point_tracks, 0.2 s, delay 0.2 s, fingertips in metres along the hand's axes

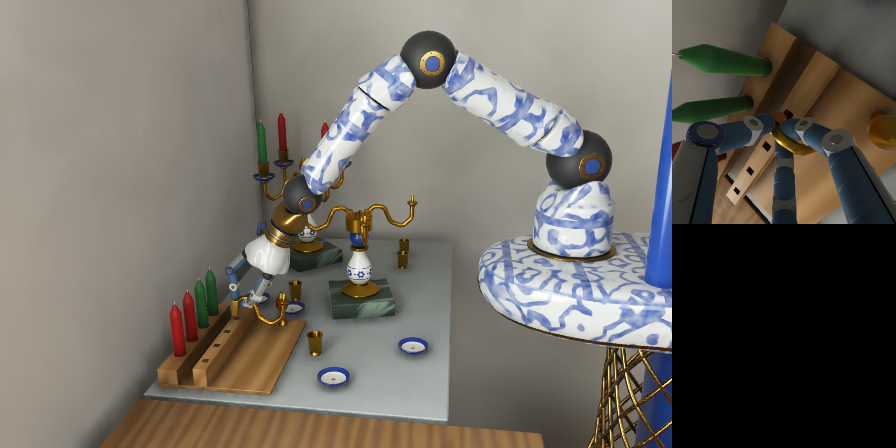R -182 149 1227, -48 80 35, 86 51 -1, 5, tips 0 -18 145, 5 3 146, -6 4 146. Base. Camera 1395, -3 -95 -30
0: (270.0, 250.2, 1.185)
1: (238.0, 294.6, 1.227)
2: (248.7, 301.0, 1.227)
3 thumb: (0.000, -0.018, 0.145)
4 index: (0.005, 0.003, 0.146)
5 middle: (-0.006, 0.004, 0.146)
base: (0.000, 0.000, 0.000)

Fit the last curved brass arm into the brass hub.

0: (271.4, 218.5, 1.160)
1: (247.2, 261.9, 1.225)
2: (254.4, 268.1, 1.219)
3 thumb: (0.000, -0.013, 0.144)
4 index: (-0.002, -0.001, 0.142)
5 middle: (0.001, -0.001, 0.141)
